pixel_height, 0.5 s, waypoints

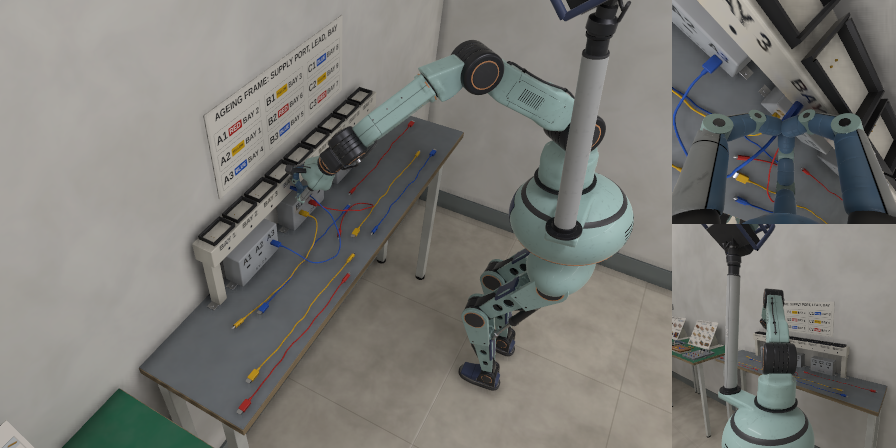R -97 1004 1187, -50 81 31, 25 -20 95, 0, tips 0 -10 132, 6 2 130, -5 6 134. Base. Camera 1178, 0 69 72, 100 0 0

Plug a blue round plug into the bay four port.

R299190174t500495500i505505501m495500496 B500500500
